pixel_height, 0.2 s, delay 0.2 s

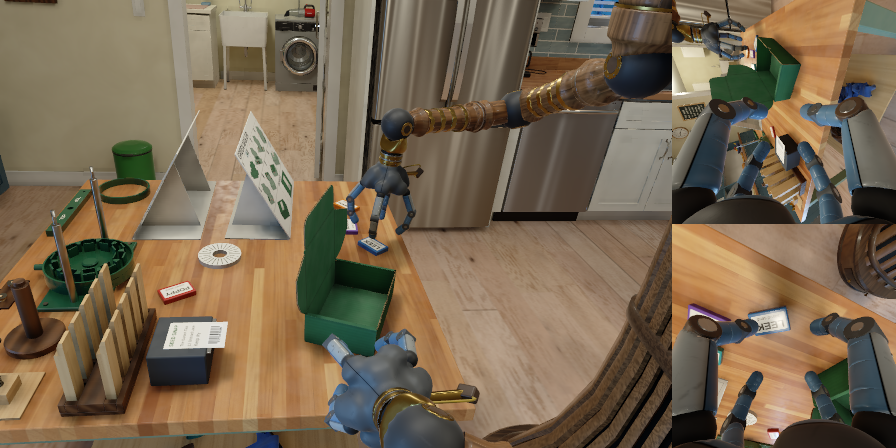R 149 645 1208, -9 100 -2, -26 -4 -96, 104, tips 0 -61 179, 62 0 179, 0 62 179, -62 0 179. L 72 561 566, -13 49 86, 75 62 -23, 70, tips 0 44 178, 44 0 179, 0 -45 179, -45 0 179. Base. Camera 748, 2 48 88, 100 -5 0

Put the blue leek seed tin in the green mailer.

R374218095510478502501i500500500m500500500r500500500 L362368187500500500499t500500500i499500499m500501499r501500500 B500500500
